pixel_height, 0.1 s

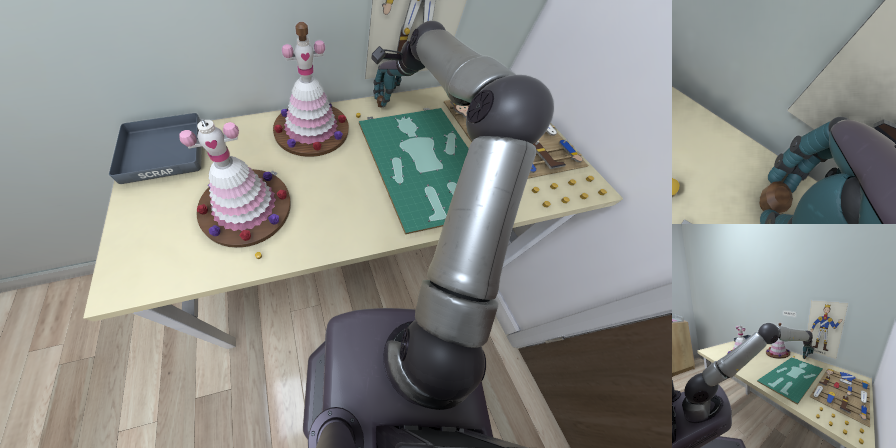R 139 520 756, -10 99 -3, -27 0 96, 21, tips 15 28 125, 24 64 126, 6 64 126, -10 41 66, -22 39 60. Base. Camera 546, 0 86 52, 100 0 0

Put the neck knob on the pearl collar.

R381097026500500500484t500510497i499496498m500496498r500500498l501500499 B500500500
